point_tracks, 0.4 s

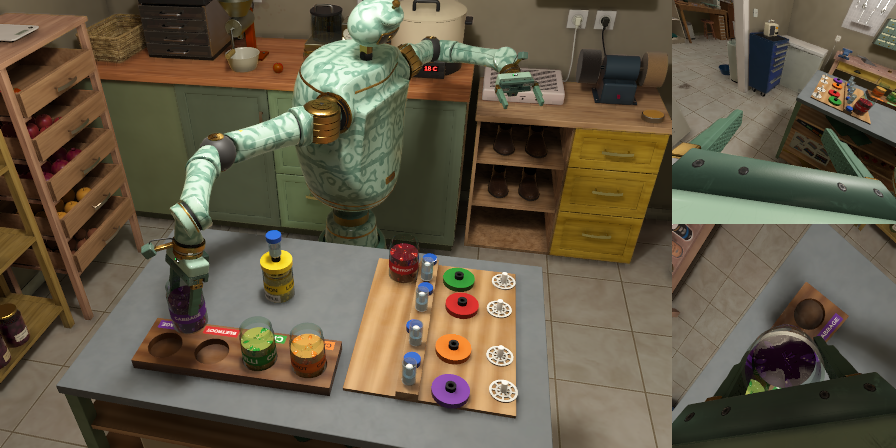R -340 168 1384, -18 88 44, -63 -44 64, 80. L 606 -392 2005, 14 81 -57, -99 10 -10, 110. Base. Camera 1125, -3 -82 -58
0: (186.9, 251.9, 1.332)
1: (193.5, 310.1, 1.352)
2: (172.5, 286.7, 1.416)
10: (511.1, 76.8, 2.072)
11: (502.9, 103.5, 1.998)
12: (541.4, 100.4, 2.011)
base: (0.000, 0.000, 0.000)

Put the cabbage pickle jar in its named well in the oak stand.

0: (173.8, 279.6, 1.354)
1: (178.5, 335.1, 1.378)
2: (161.2, 312.8, 1.435)
10: (511.2, 76.9, 2.073)
11: (503.0, 103.6, 1.998)
12: (541.5, 100.5, 2.011)
